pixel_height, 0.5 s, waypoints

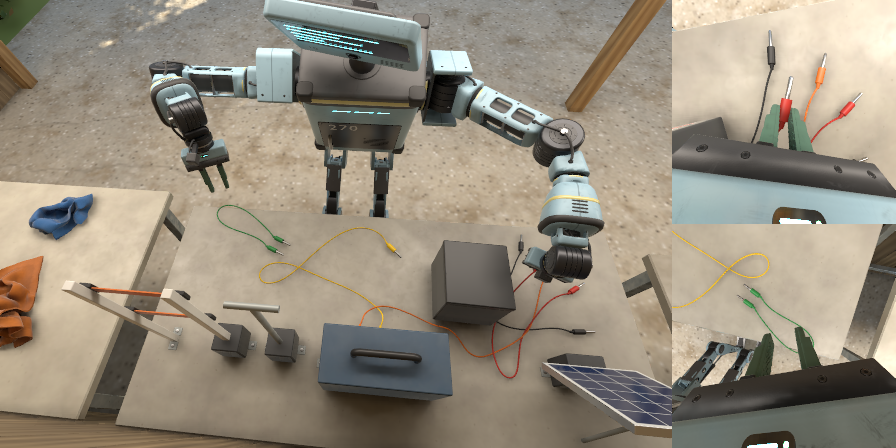R -351 766 579, 11 94 -33, -94 -1 -34, 31. L 551 908 383, 21 92 34, 86 0 -52, 14. Base. Camera 997, -2 86 50, 100 2 0

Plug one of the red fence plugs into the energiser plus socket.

R218185230 L560283184498566499486 B500500500
